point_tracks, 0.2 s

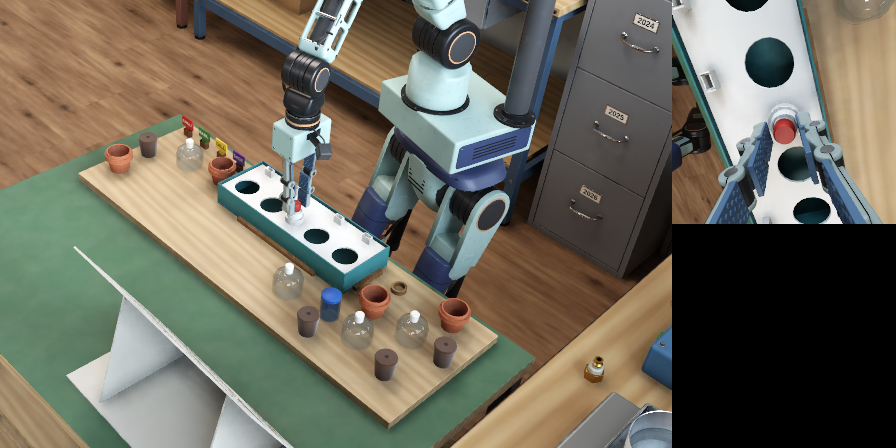R -76 -47 1819, -9 77 64, -70 41 -59, 28. Base. Camera 1230, 9 -77 -63
0: (299.4, 147.6, 1.743)
1: (304.3, 193.7, 1.833)
2: (286.5, 203.5, 1.805)
base: (0.000, 0.000, 0.000)

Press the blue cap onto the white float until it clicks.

0: (299.3, 147.5, 1.743)
1: (305.5, 193.0, 1.835)
2: (285.1, 204.1, 1.803)
